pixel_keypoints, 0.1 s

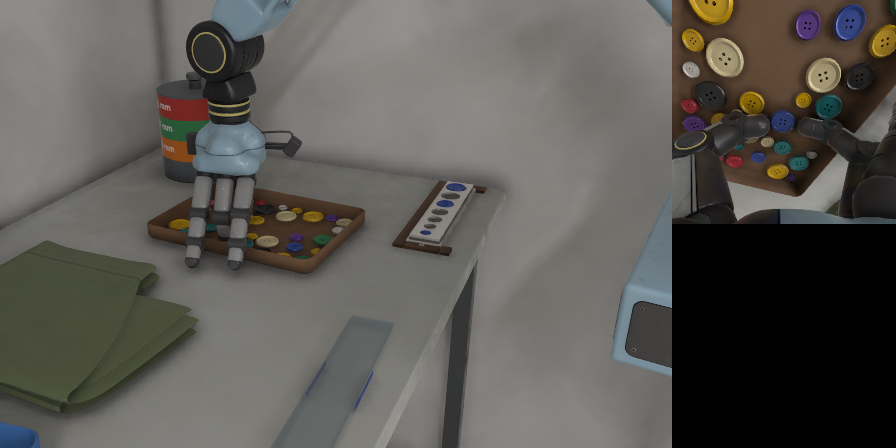R -153 8 1114, -1 90 43, -12 42 -90, 31, tips 0 -29 158, 30 124 157, 0 26 160, -30 122 159. Base. Camera 479, 0 -91 -42

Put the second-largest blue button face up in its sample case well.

R396397501404498499396517502t500502500i500500500m500499500r500502498
